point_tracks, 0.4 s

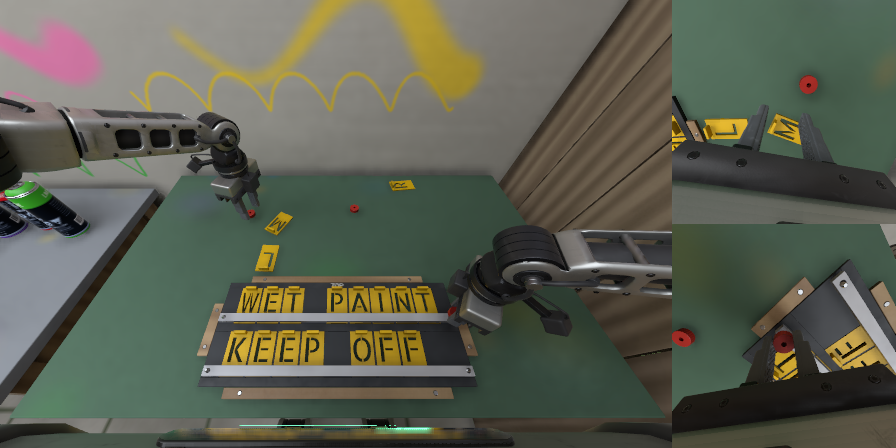R 236 174 438, 0 64 76, -50 66 -56, 24. L -226 -40 589, 0 65 76, 29 -73 62, 40. Base. Head 0 50. Camera 493, 0 -65 -76
0: (487.5, 285.5, 0.347)
1: (457.9, 302.3, 0.450)
2: (453.4, 322.0, 0.426)
10: (233.2, 169.7, 0.498)
11: (254.8, 200.2, 0.608)
12: (242.7, 215.7, 0.570)
base: (0.000, 0.000, 0.000)
head: (-0.002, 0.868)

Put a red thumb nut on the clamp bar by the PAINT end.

0: (487.7, 285.4, 0.346)
1: (456.9, 307.4, 0.444)
2: (454.8, 316.4, 0.433)
10: (229.2, 166.4, 0.534)
11: (247.2, 195.1, 0.645)
12: (241.7, 210.2, 0.607)
